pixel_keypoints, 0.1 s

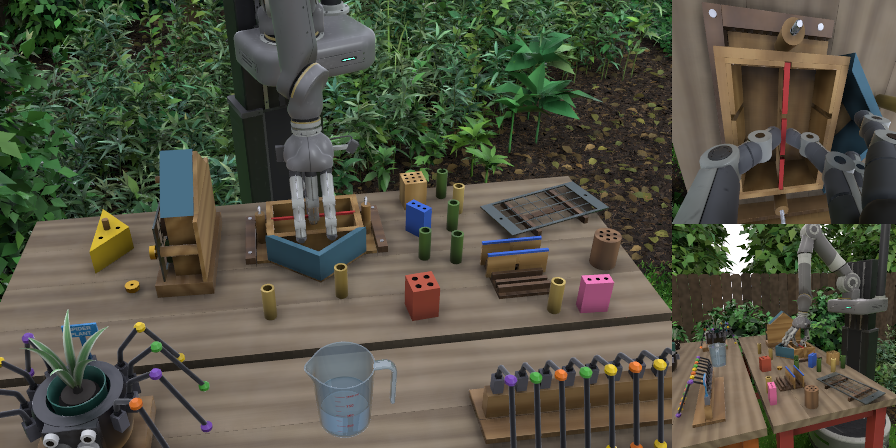R -48 -23 1464, 6 91 41, 9 41 -91, 0, tips 0 -14 175, 30 96 176, 0 9 178, -30 96 176. Base. Camera 863, -4 -83 -56

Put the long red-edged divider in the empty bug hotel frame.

R472397498476475500477482496t500500499i500500500m500499500r500500500
